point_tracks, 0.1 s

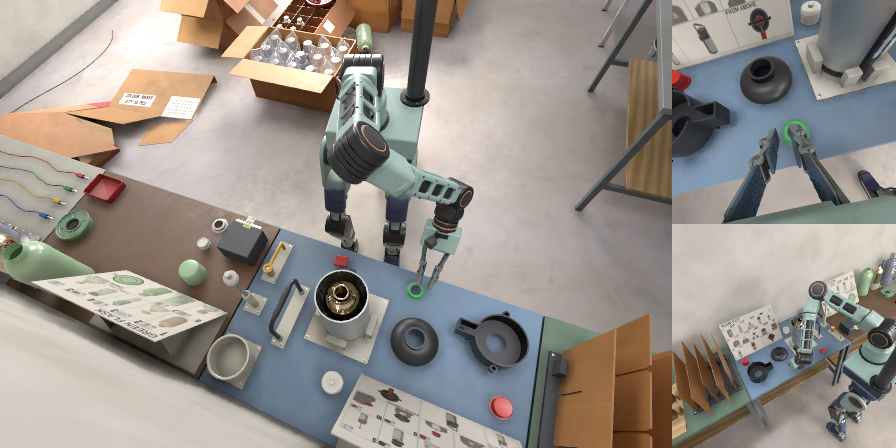R 264 164 1032, -14 86 49, -92 -29 26, 21. Base. Camera 1071, -9 -50 -86
0: (436.6, 244.8, 0.973)
1: (431.9, 281.2, 1.026)
2: (418.3, 276.6, 1.037)
base: (0.000, 0.000, 0.000)

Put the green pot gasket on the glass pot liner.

0: (434.4, 250.8, 0.990)
1: (430.0, 286.3, 1.043)
2: (416.5, 281.7, 1.054)
